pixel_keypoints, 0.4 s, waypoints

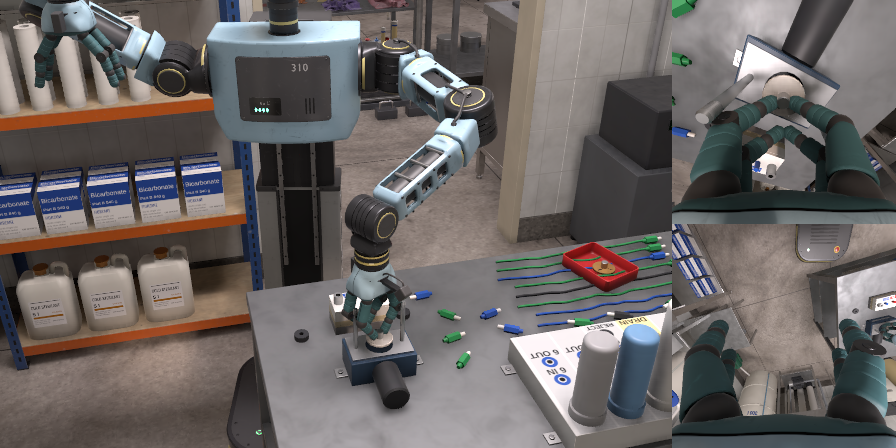R -450 -259 1298, 2 86 50, 100 0 -4, 112, tips 19 -66 131, 19 66 131, -19 66 131, -19 -66 131. L 64 181 1324, 3 86 50, -78 33 -53, 9, tips 18 12 131, 19 -13 131, -19 -6 128, -19 7 128. Base. Camera 908, -2 -86 -50

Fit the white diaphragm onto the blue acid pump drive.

R231177500209280500282279500r500500500 L533572503530658504537650501t500491497i500513494m500504498r500495498
